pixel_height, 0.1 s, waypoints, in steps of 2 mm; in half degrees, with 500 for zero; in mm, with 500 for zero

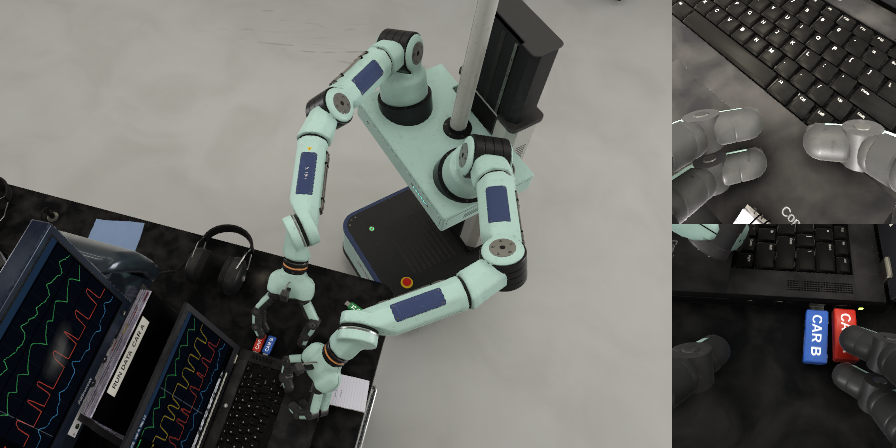R -152 1532 564, -19 75 -63, -96 0 29, 79, tips 0 -52 177, 15 50 178, -15 49 177. L -125 1528 404, -56 76 -32, -47 2 88, 25, tips 0 24 158, 15 -23 160, -15 -23 160. Camera 2546, -1 87 50, 100 1 0

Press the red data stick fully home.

R280337506498498500501t500500500i500501500m500502501 L291400501502499501501t500500501i500500500m500497506
